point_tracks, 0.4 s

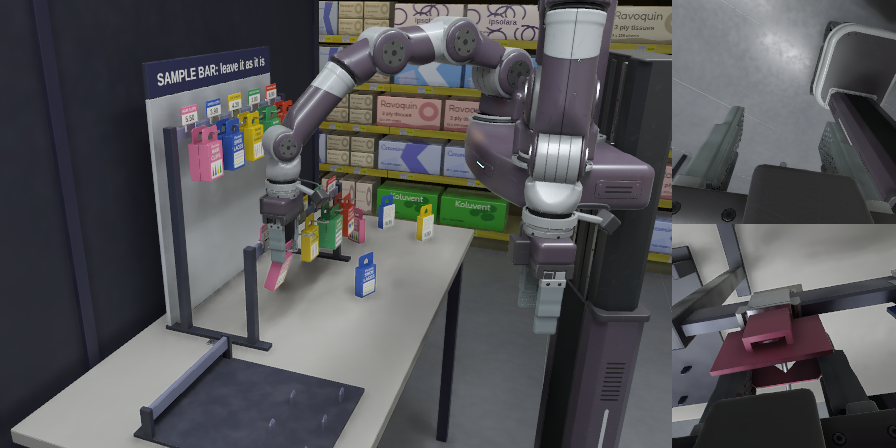R -105 55 1241, -1 94 35, 34 -33 88, 52. L 284 124 857, -1 94 35, 1 -35 94, 66. Base. Camera 1480, 1 -94 -35
0: (282.3, 194.1, 1.199)
1: (276.2, 256.4, 1.209)
2: (290.9, 243.7, 1.272)
10: (546.1, 231.9, 0.815)
11: (526.6, 296.7, 0.898)
12: (544.9, 326.1, 0.817)
base: (0.000, 0.000, 0.000)

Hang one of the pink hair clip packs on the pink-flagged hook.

0: (273.3, 195.5, 1.208)
1: (267.4, 257.0, 1.219)
2: (282.0, 244.8, 1.281)
10: (546.0, 232.0, 0.815)
11: (526.6, 296.7, 0.897)
12: (544.8, 326.2, 0.817)
